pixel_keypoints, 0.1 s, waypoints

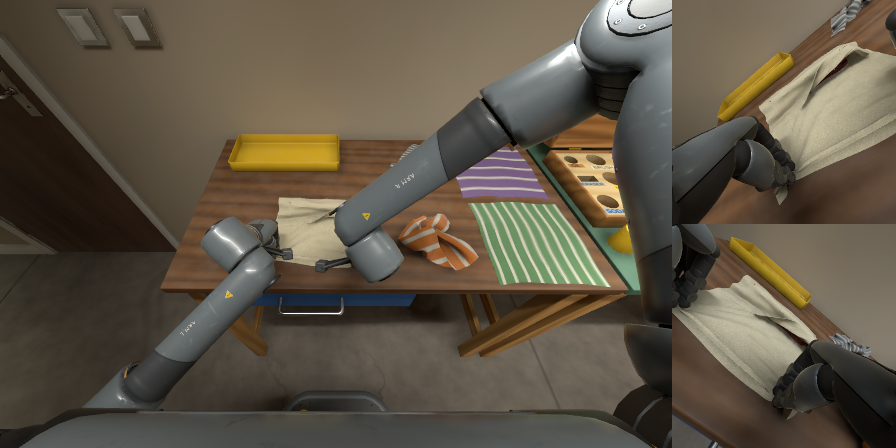R 44 86 630, 0 61 79, -1 -79 61, 0, tips 16 37 125, 24 48 124, 6 49 126, -13 48 121. L -157 69 644, 1 62 79, 0 79 -62, 0, tips 16 -37 125, 24 -50 125, 6 -49 125, -13 -48 121. Base. Head 0 52. Camera 1417, 0 -62 -79

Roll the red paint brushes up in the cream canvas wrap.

R520509510517558505517544512t505535484i499483492m500490494r499500500 L426495511436545509437535509t505465484i499517492m500510494r500500500 B500500500 E501500
